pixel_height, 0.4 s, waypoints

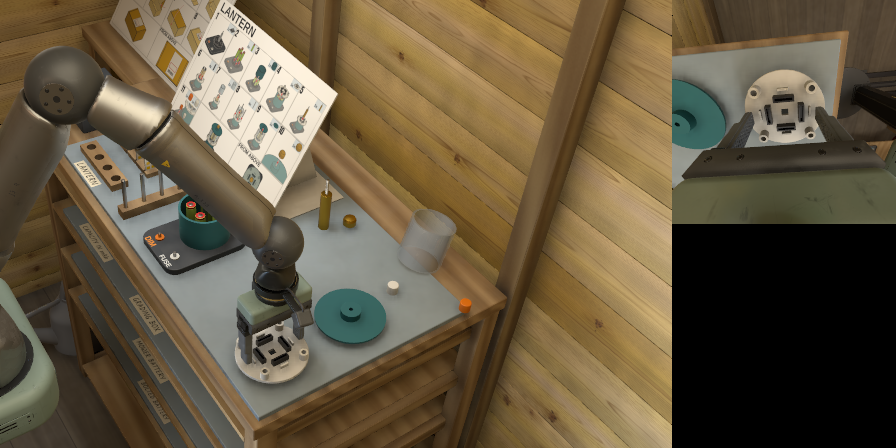R -17 1053 891, 0 100 0, -82 0 -58, 89. Camera 1100, 5 66 75, 100 -8 0

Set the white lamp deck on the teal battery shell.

R272345040500500501482
